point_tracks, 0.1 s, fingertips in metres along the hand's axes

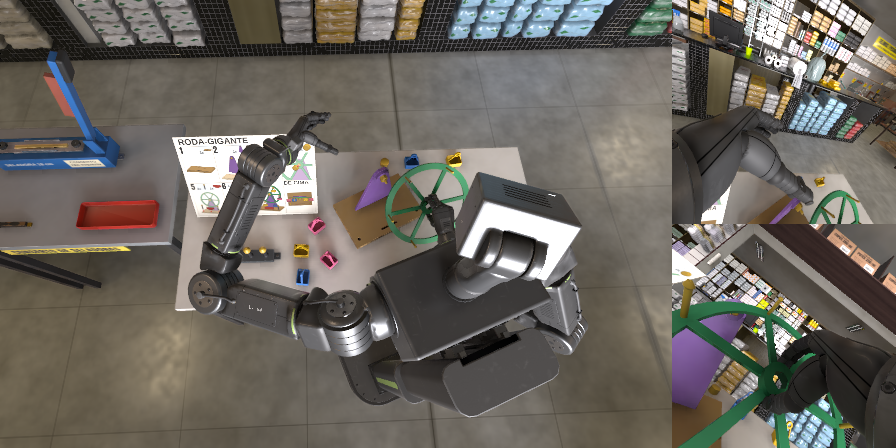R 287 -58 1143, -20 -51 84, -11 -84 -54, 42, tips 12 6 104, 18 60 105, 7 61 105, -8 36 47, -18 35 42. L -13 -211 855, 86 1 50, 19 92 -35, 81, tips 13 10 103, 18 -89 104, 3 -89 105, -11 -90 102, -24 -88 86. Base. Camera 1228, 1 -36 -93
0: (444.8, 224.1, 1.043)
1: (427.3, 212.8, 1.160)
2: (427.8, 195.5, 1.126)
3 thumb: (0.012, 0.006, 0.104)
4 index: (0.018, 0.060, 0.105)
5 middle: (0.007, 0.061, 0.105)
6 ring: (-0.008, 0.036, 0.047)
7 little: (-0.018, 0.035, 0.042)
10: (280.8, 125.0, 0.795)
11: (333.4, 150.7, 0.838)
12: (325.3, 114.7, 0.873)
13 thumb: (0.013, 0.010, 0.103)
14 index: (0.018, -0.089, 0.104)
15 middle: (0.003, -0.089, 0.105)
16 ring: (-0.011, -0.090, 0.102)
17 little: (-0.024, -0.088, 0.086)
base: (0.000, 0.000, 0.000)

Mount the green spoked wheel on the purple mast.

0: (435.4, 226.1, 1.036)
1: (415.1, 207.3, 1.139)
2: (415.6, 195.4, 1.106)
3 thumb: (0.014, 0.031, 0.101)
4 index: (0.019, 0.048, 0.102)
5 middle: (0.005, 0.047, 0.100)
6 ring: (-0.009, 0.035, 0.047)
7 little: (-0.018, 0.035, 0.043)
10: (280.8, 125.0, 0.795)
11: (333.5, 150.7, 0.838)
12: (325.3, 114.7, 0.873)
